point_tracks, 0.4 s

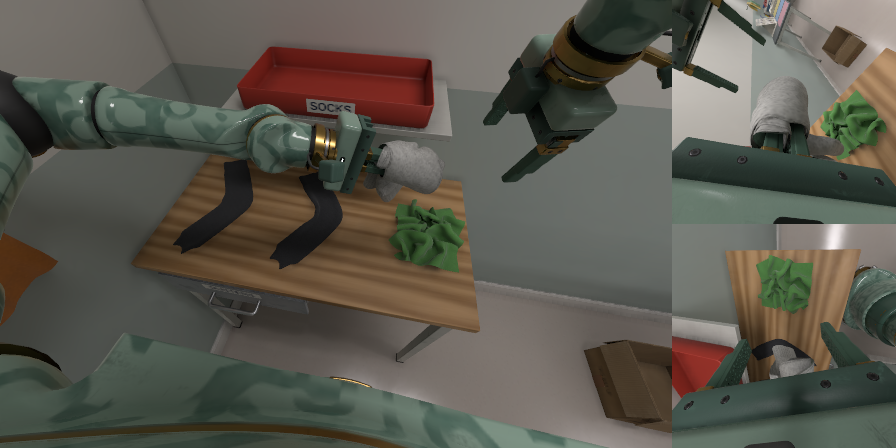R 243 -115 371, 1 35 94, 6 93 -35, 90. L 108 -94 416, 96 12 26, -27 68 68, 4. Base. Head 11 54. Camera 1432, 0 -58 -81
0: (573.5, 67.8, 0.259)
1: (491.9, 114.0, 0.390)
2: (514.0, 177.0, 0.352)
10: (330.3, 151.0, 0.385)
11: (398.0, 171.6, 0.424)
12: (404.7, 159.1, 0.408)
base: (0.000, 0.000, 0.000)
head: (0.199, 0.949)

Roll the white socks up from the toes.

0: (573.7, 67.2, 0.258)
1: (492.0, 113.6, 0.390)
2: (514.0, 176.6, 0.351)
10: (330.8, 149.1, 0.382)
11: (399.7, 166.1, 0.422)
12: (407.6, 156.9, 0.399)
